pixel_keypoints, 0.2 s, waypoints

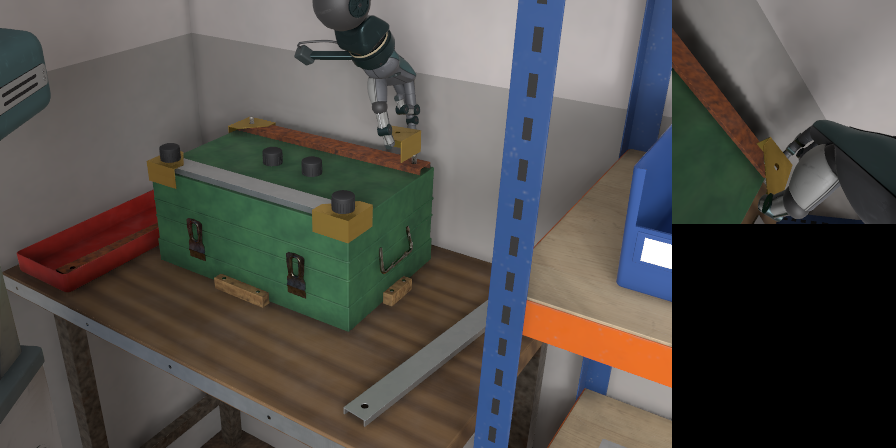R 98 -138 1125, 19 93 30, 56 -35 75, 37, tips 15 11 124, 15 82 126, 6 44 66. Base. Camera 634, -1 -89 -46

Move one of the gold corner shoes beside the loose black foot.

R524252480531378485546367476t500505500i500495500m500500500 B500500500
